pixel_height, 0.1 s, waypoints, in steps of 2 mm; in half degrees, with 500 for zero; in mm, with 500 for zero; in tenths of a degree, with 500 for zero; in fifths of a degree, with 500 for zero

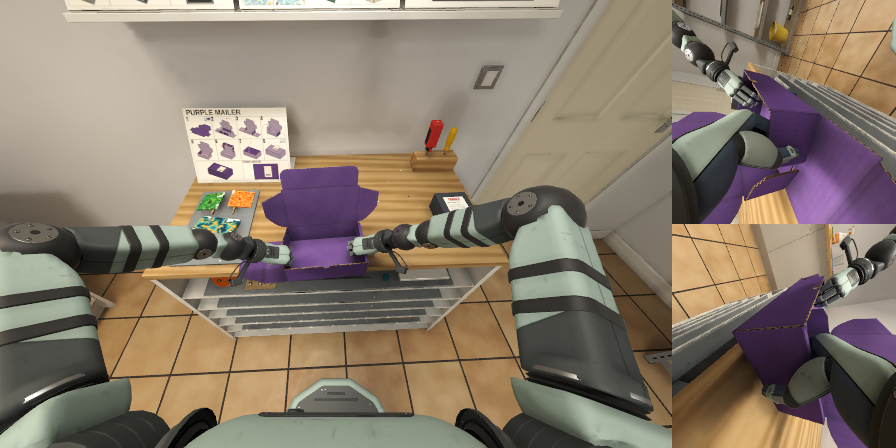R 80 645 414, -4 91 42, -100 -2 -5, 27, tips 12 17 104, 18 56 105, 3 56 105, -10 55 102. L -165 634 369, -1 93 36, -100 0 -2, 0, tips 14 -35 104, 18 -45 105, 4 -42 105, -11 -40 102. Base. Head 0 50. Camera 1522, 0 77 64, 100 0 0

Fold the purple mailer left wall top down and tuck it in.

R359251439500498500501t500502500i500503500m500502501r500504500 L283261444t502467480i497519490m500513492r501502499 B501500500 E501500
